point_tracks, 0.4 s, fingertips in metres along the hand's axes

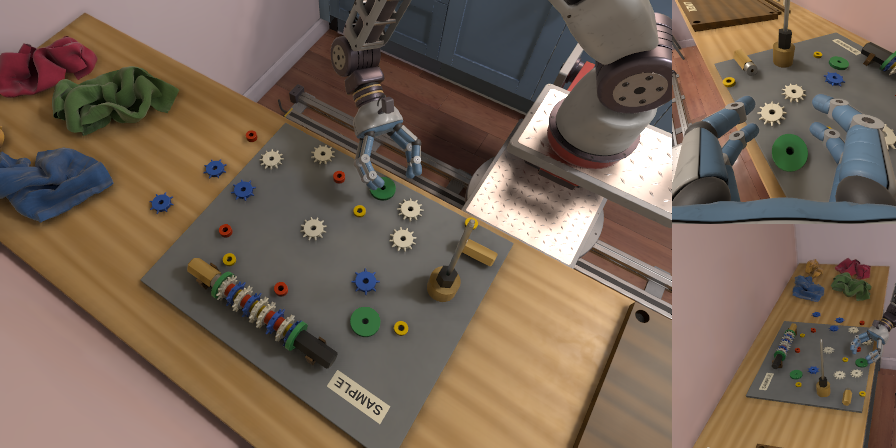R 116 -95 924, 31 95 1, -92 30 -24, 63, tips 18 -40 147, 18 40 147, -18 40 147, -18 -40 147. Base. Camera 853, -4 -47 -88
0: (374.8, 117.2, 0.923)
1: (412.2, 169.1, 0.934)
2: (374.6, 180.8, 0.914)
3 thumb: (0.018, -0.040, 0.147)
4 index: (0.018, 0.040, 0.147)
5 middle: (-0.018, 0.040, 0.147)
6 ring: (-0.018, -0.040, 0.147)
base: (0.000, 0.000, 0.000)

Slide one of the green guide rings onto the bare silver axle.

0: (363.1, 116.9, 0.948)
1: (401.1, 166.6, 0.947)
2: (362.7, 178.6, 0.936)
